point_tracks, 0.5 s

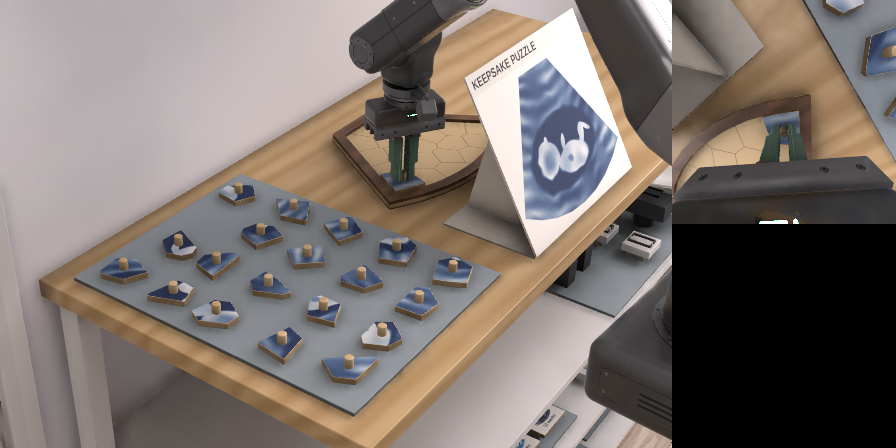R 101 -80 1701, -1 85 53, -93 19 -31, 10. Base. Camera 874, 1 -85 -53
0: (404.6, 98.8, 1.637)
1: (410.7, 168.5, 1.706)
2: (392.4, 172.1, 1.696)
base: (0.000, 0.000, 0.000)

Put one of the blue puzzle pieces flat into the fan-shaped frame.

0: (404.7, 100.5, 1.638)
1: (414.6, 169.4, 1.709)
2: (388.5, 174.5, 1.695)
